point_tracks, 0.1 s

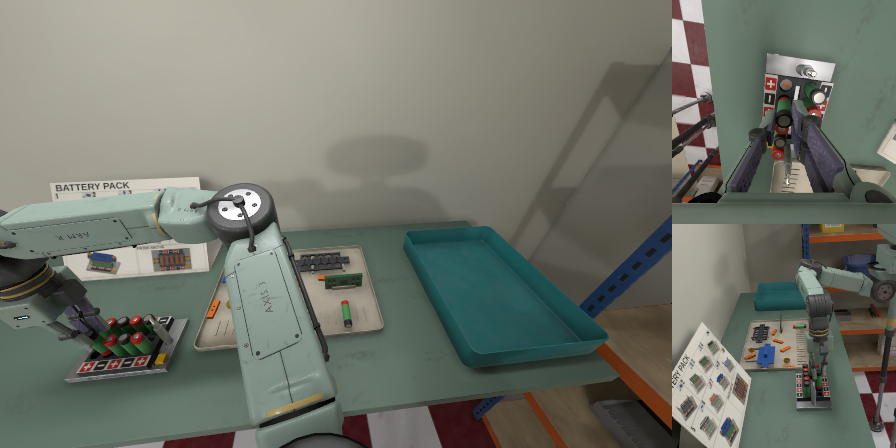R -497 220 460, 0 81 58, -23 -57 79, 19. Base. Camera 561, 0 -81 -58
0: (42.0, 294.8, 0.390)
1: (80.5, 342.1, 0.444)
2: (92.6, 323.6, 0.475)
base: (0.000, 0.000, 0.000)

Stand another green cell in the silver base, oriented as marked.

0: (44.6, 297.0, 0.393)
1: (85.5, 338.9, 0.455)
2: (91.6, 329.5, 0.471)
